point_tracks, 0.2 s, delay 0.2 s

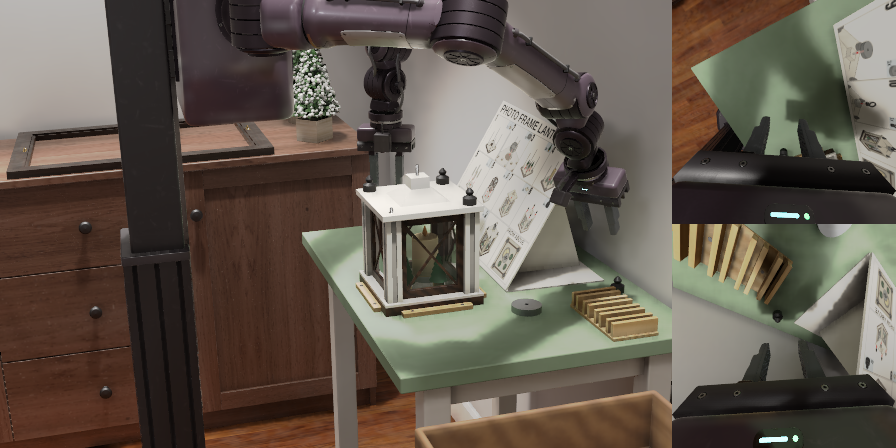R 455 0 1687, 34 70 63, -79 -16 60, 38. L 105 -83 2008, 4 95 32, 97 5 -26, 38. Base. Camera 682, -4 -95 -31
0: (587.2, 172.2, 1.611)
1: (615.7, 225.9, 1.669)
2: (583.6, 220.5, 1.704)
10: (385.0, 125.3, 1.970)
11: (400.1, 183.2, 2.001)
12: (372.5, 182.2, 2.016)
base: (0.000, 0.000, 0.000)

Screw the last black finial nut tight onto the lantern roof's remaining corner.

0: (607.1, 206.1, 1.659)
1: (633.6, 256.6, 1.719)
2: (601.7, 251.0, 1.752)
10: (384.9, 125.4, 1.971)
11: (400.1, 183.3, 2.001)
12: (372.4, 182.3, 2.016)
